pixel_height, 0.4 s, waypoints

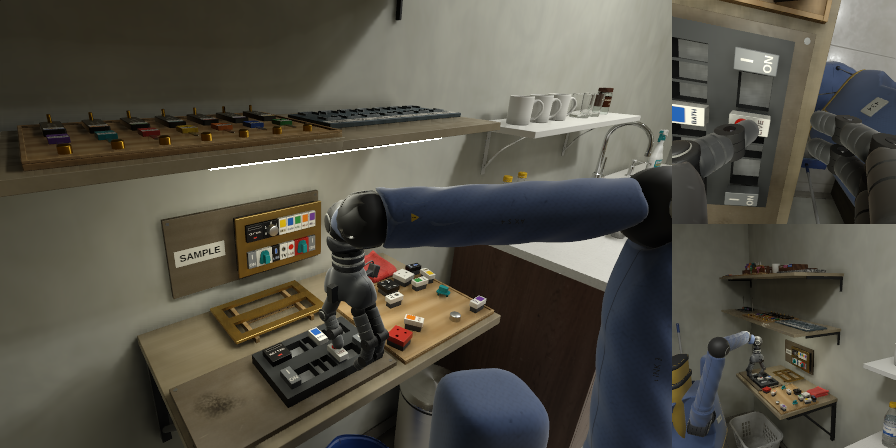R 41 522 640, 6 100 -5, 68 -8 -73, 51, tips 0 -37 176, 15 36 178, -15 36 178. Base. Camera 602, 1 38 93, 100 -2 0

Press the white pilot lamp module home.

R350354063500500500500t500500500i500500500m500501500 B500500500
